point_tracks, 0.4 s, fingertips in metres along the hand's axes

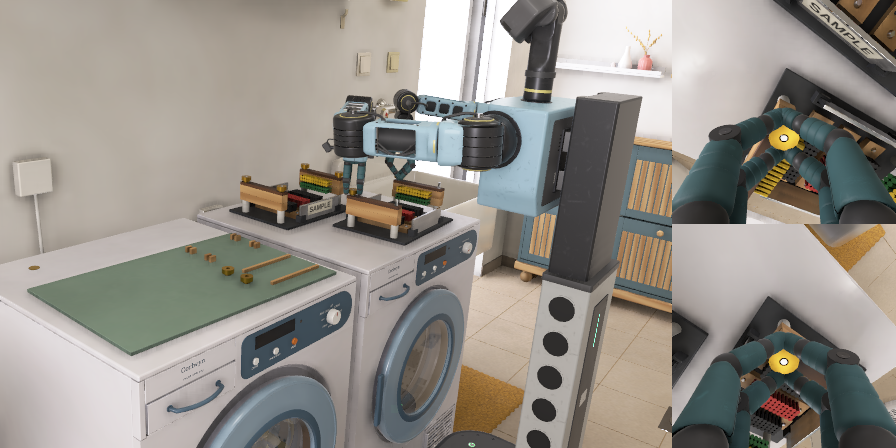R 191 -150 1998, -6 95 31, 100 4 6, 0, tips 20 -3 129, 19 3 129, -19 4 130, -19 -3 130. L 47 -93 1795, -6 95 31, 10 -30 95, 0, tips 19 2 130, 19 -4 130, -19 -4 129, -19 4 130. Base. Camera 1420, 6 -95 -30
0: (401.7, 134.3, 1.962)
1: (394.7, 173.3, 1.998)
2: (401.2, 173.6, 1.999)
3 thumb: (0.020, -0.003, 0.129)
4 index: (0.019, 0.003, 0.129)
5 middle: (-0.019, 0.004, 0.130)
6 ring: (-0.019, -0.003, 0.130)
10: (355.3, 145.4, 1.758)
11: (352.6, 187.9, 1.804)
12: (352.0, 189.7, 1.785)
13 thumb: (0.019, 0.002, 0.130)
14 index: (0.019, -0.004, 0.130)
15 middle: (-0.019, -0.004, 0.129)
16 ring: (-0.019, 0.004, 0.130)
base: (0.000, 0.000, 0.000)

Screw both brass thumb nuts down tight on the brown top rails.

0: (401.7, 133.9, 1.962)
1: (396.1, 172.4, 2.006)
2: (400.1, 173.9, 1.990)
3 thumb: (0.019, 0.003, 0.127)
4 index: (0.019, -0.006, 0.125)
5 middle: (-0.019, -0.006, 0.125)
6 ring: (-0.019, 0.007, 0.125)
10: (355.5, 144.8, 1.758)
11: (355.7, 188.1, 1.798)
12: (349.1, 188.4, 1.790)
13 thumb: (0.018, -0.004, 0.127)
14 index: (0.019, 0.007, 0.125)
15 middle: (-0.019, 0.004, 0.124)
16 ring: (-0.019, -0.006, 0.125)
